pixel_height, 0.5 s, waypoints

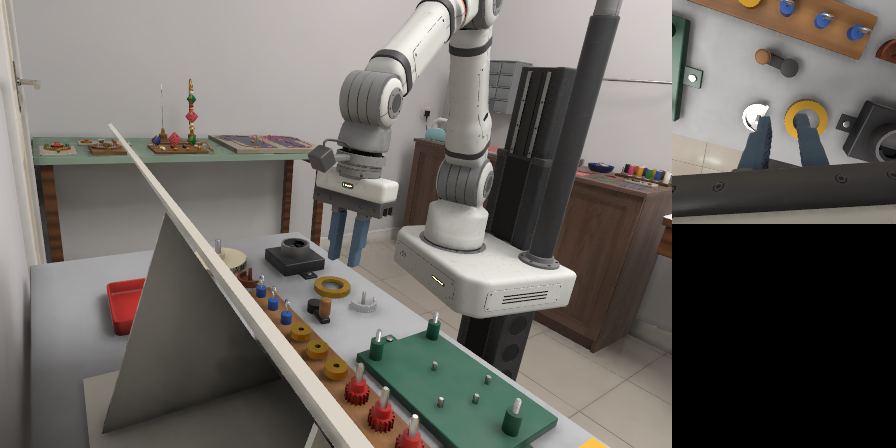R 36 245 585, -6 100 -6, -83 -2 56, 24. Camera 323, 3 32 95, 100 -10 0

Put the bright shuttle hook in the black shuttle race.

R366271057507493494500
